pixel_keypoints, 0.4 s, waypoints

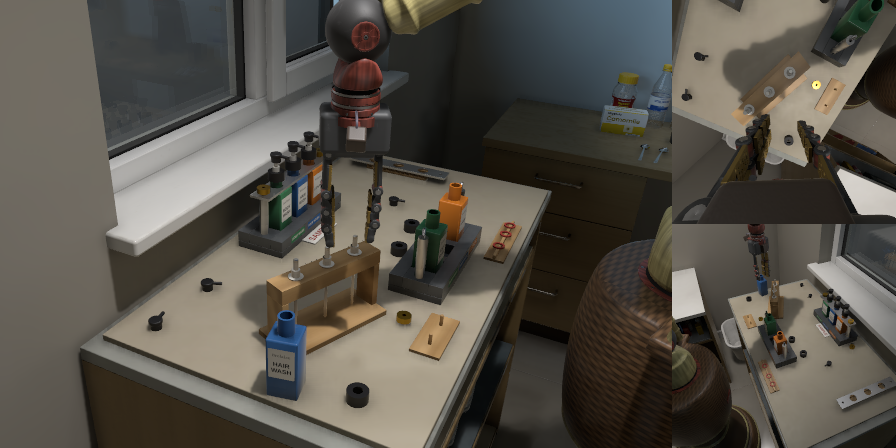R 20 5 923, -3 88 48, 100 1 5, 44. Base. Camera 655, 3 -88 -47

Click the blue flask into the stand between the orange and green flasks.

R451457401427581406475580408 B500500500
